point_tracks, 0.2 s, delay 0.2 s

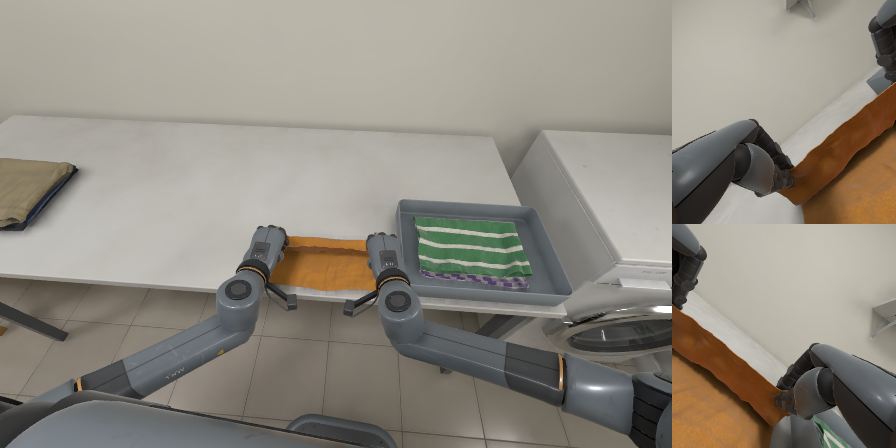R 88 64 706, -2 6 100, -3 -100 6, 0, tips 16 43 123, 24 53 126, 6 52 126, -13 47 121. L -130 49 714, 7 6 100, -12 99 -5, 0, tips 15 -39 125, 24 -50 125, 6 -50 125, -13 -48 121. Base. Head 9 52. Camera 1466, 0 -62 -78
0: (380.3, 251.4, 0.586)
1: (371.7, 253.6, 0.706)
2: (371.4, 245.3, 0.707)
3: (0.016, 0.043, 0.123)
4: (0.024, 0.053, 0.126)
5: (0.006, 0.052, 0.126)
6: (-0.013, 0.047, 0.121)
10: (267.2, 243.7, 0.594)
11: (281.3, 247.1, 0.713)
12: (282.3, 239.0, 0.714)
13: (0.015, -0.039, 0.125)
14: (0.024, -0.050, 0.125)
15: (0.006, -0.050, 0.125)
16: (-0.013, -0.048, 0.121)
base: (0.000, 0.000, 0.000)
head: (0.150, 0.900)

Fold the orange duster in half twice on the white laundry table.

0: (379.7, 275.6, 0.587)
1: (370.9, 265.1, 0.707)
2: (370.8, 257.0, 0.705)
3: (0.019, 0.060, 0.116)
4: (0.023, 0.040, 0.120)
5: (0.006, 0.045, 0.122)
10: (265.1, 267.6, 0.595)
11: (280.7, 258.5, 0.715)
12: (281.5, 250.5, 0.712)
13: (0.019, -0.062, 0.116)
14: (0.023, -0.037, 0.120)
15: (0.006, -0.043, 0.121)
base: (0.000, 0.000, -0.001)
